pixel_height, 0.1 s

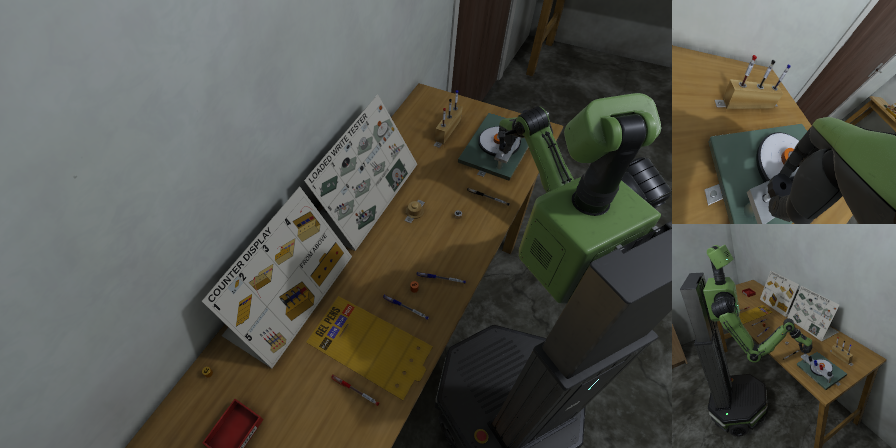R 418 1174 1138, -1 100 0, -9 0 100, 12, tips 14 29 124, 15 66 125, 6 45 63, -10 43 56. Base. Camera 1294, -9 80 59, 99 11 0

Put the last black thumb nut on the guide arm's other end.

R503146119500500500488t501512497i502488497m500500500r500500500 B500500500
